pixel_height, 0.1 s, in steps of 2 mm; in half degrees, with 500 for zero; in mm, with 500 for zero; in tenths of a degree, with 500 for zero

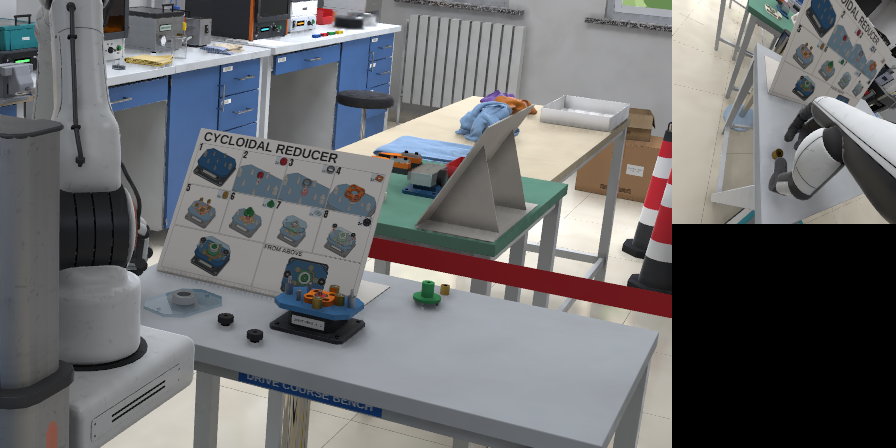R -360 692 1937, 0 100 -1, 81 0 59, 20, tips 24 37 155, 24 96 156, 9 62 105, -15 58 94, -31 56 84. Base. Camera 1565, 2 27 96, 100 -7 0

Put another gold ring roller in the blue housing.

R111285435500500500499t500503500i500497500m500500500r500500499l500500500 B500500500
